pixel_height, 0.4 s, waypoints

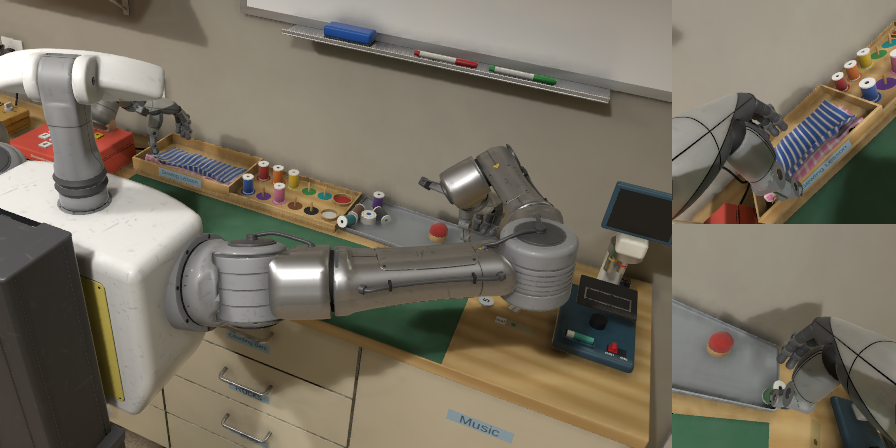R 353 754 1105, 8 99 11, 66 -13 74, 39, tips 14 23 134, 25 79 136, 6 79 135, -11 79 132. L -365 732 1402, 8 99 11, -60 14 -79, 77, tips 11 -4 134, 25 -97 135, 6 -98 135, -12 -98 131. Base. Camera 851, 4 56 83, 100 -7 0

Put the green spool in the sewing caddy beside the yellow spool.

R480254046500501499501t500500500i500500500m500500500r500499500 L170141119500500500499t500499499i500500500m500500500r500500500 B500500500
